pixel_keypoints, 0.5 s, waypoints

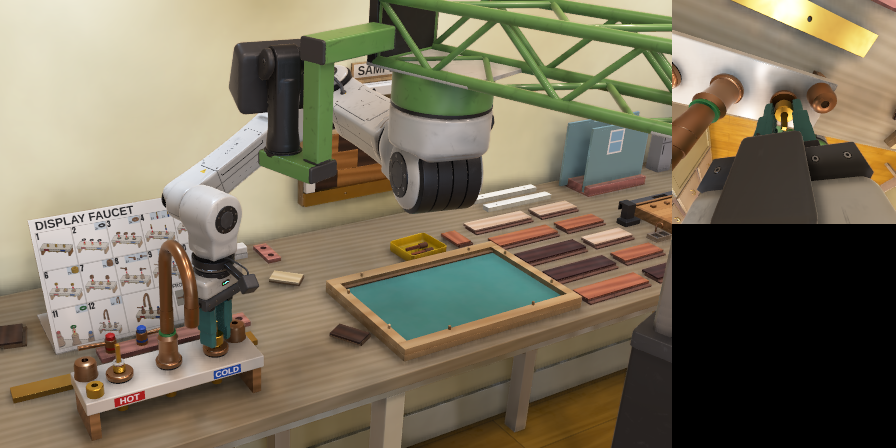R -204 186 1440, -3 91 41, 55 -33 77, 26. Base. Camera 1670, 3 -91 -41

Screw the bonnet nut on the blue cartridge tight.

R378569500373661512385663487 B500500500
